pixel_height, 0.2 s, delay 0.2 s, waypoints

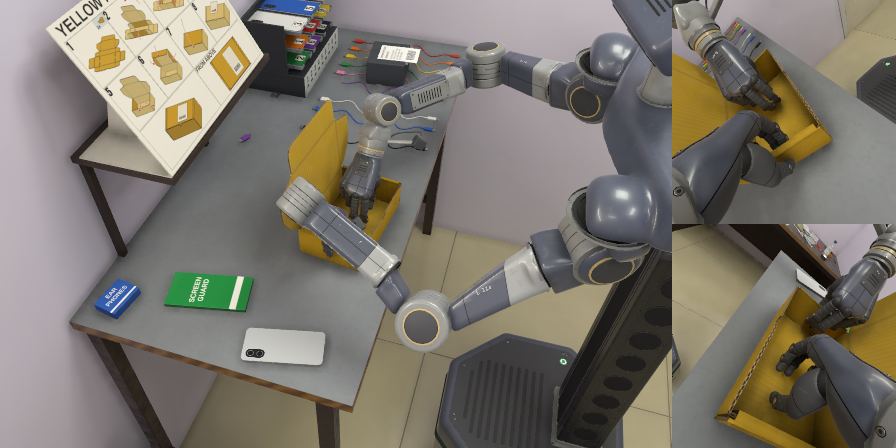R 50 988 976, 0 100 1, -43 1 -90, 30, tips 15 23 124, 24 67 125, 6 68 125, -10 41 62, -21 40 56. L -27 966 843, -6 99 -9, -43 -11 -90, 6, tips 15 -37 123, 22 -59 123, 6 -58 123, -10 -44 58, -21 -39 54. Base. Camera 1005, -1 73 69, 100 2 0

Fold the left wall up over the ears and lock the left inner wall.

R365214005499500500497t500503500i500501501m500500500r500500500l501500501 L331253022497500500494t502482493i500502499m499504498r500500498l500499498 B501500500
